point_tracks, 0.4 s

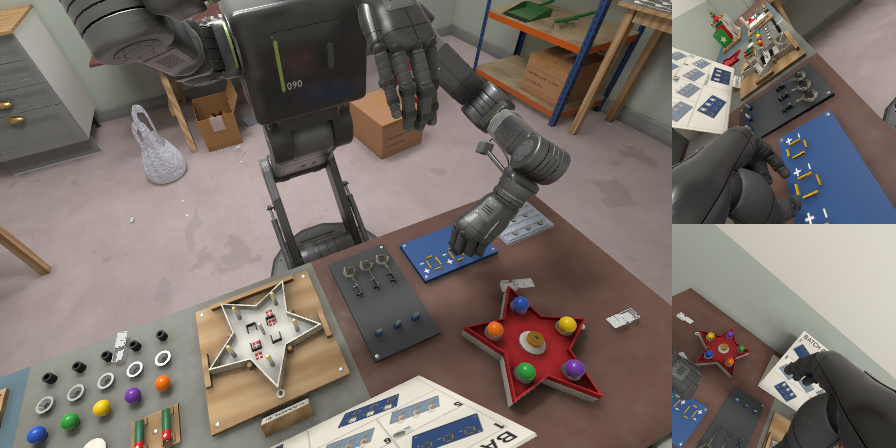R 93 -173 463, 8 67 74, 37 67 -65, 96, tips 15 -12 123, 21 106 124, 4 106 125, -13 107 122, -28 104 102. L 273 49 726, 7 66 75, 87 -41 28, 11, tips 15 -28 124, 15 -65 126, 6 -44 74, -10 -40 65, -21 -39 59. Base. Camera 1420, -8 -67 -74
0: (410.2, -6.5, 0.375)
1: (383.2, 79.7, 0.501)
2: (426.0, 116.1, 0.426)
3: (0.015, -0.012, 0.123)
4: (0.021, 0.106, 0.124)
5: (0.004, 0.106, 0.125)
6: (-0.013, 0.107, 0.122)
7: (-0.028, 0.104, 0.102)
10: (477.0, 206.9, 0.636)
11: (468.7, 242.7, 0.730)
12: (457.4, 249.0, 0.721)
13: (0.015, -0.028, 0.124)
14: (0.015, -0.065, 0.126)
15: (0.006, -0.044, 0.074)
16: (-0.010, -0.040, 0.065)
17: (-0.021, -0.039, 0.059)
base: (0.000, 0.000, 0.000)

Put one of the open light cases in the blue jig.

0: (410.2, -6.5, 0.375)
1: (383.3, 79.7, 0.501)
2: (426.1, 116.1, 0.426)
10: (499.6, 212.7, 0.613)
11: (483.4, 245.4, 0.714)
12: (474.6, 256.3, 0.697)
13: (0.015, -0.024, 0.124)
14: (0.015, -0.070, 0.126)
15: (0.006, -0.044, 0.073)
16: (-0.010, -0.040, 0.066)
